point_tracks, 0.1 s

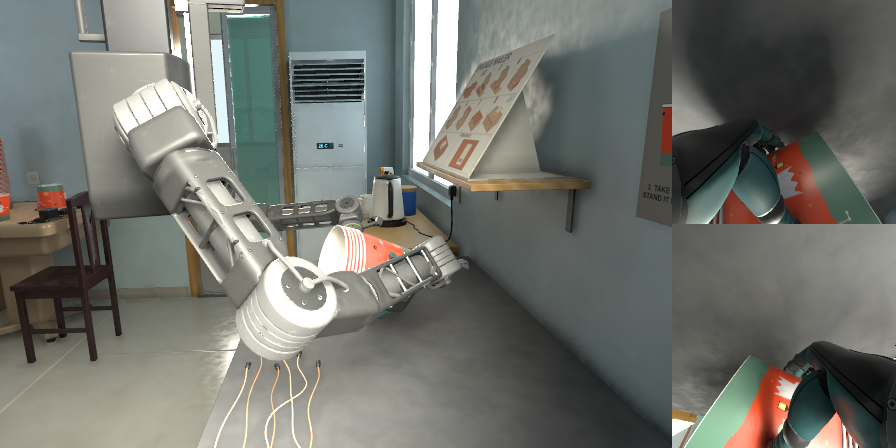R 112 131 1015, -25 -20 95, -28 95 12, 96, tips 11 -14 122, 22 103 125, 3 108 125, -13 109 121. L 79 108 1128, 30 21 -93, 30 -95 -12, 96, tips 11 16 121, 22 -103 125, 3 -108 125, -13 -109 121. Base. Camera 453, -2 -98 -21
0: (406.3, 300.6, 0.901)
1: (392.4, 257.0, 1.008)
2: (377.2, 305.4, 1.022)
3: (0.011, -0.014, 0.122)
4: (0.022, 0.103, 0.125)
5: (0.003, 0.108, 0.125)
6: (-0.013, 0.109, 0.121)
10: (350.9, 253.3, 1.240)
11: (373.8, 244.5, 1.121)
12: (359.7, 288.0, 1.135)
13: (0.011, 0.016, 0.121)
14: (0.022, -0.103, 0.125)
15: (0.003, -0.108, 0.125)
16: (-0.013, -0.109, 0.121)
base: (0.000, 0.000, 0.000)

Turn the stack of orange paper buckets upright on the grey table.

0: (393.2, 297.6, 0.902)
1: (384.2, 256.8, 1.012)
2: (363.0, 300.5, 1.020)
3: (0.014, -0.005, 0.124)
4: (0.022, 0.093, 0.127)
5: (0.003, 0.103, 0.126)
6: (-0.013, 0.105, 0.122)
10: (343.4, 252.6, 1.224)
11: (368.7, 245.8, 1.109)
12: (348.5, 286.4, 1.116)
13: (0.014, 0.003, 0.125)
14: (0.021, -0.094, 0.127)
15: (0.003, -0.102, 0.126)
16: (-0.013, -0.104, 0.123)
